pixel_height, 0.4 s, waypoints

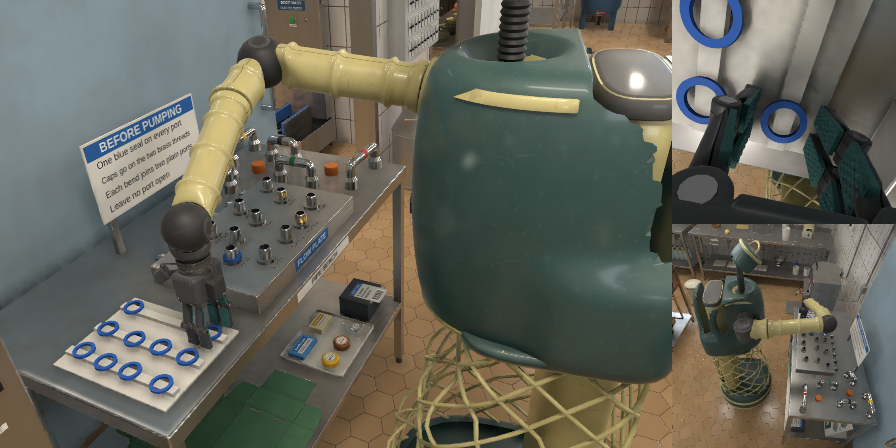R -290 725 839, 0 100 0, 46 0 89, 53. Base. Camera 750, -3 51 86, 100 6 0

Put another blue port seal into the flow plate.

R209326026500500500484 B500500500
